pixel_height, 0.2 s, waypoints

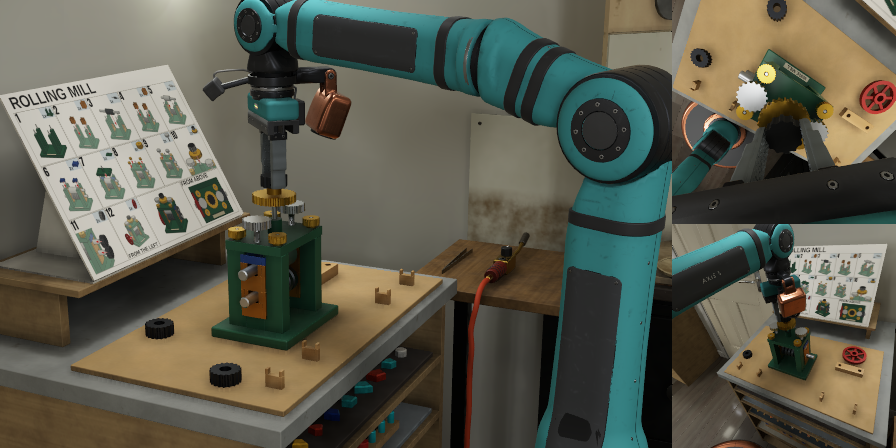R -93 334 1471, 0 100 0, -33 0 94, 37. Camera 576, 0 27 96, 100 0 0

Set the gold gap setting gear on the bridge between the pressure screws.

R273177241500504500490
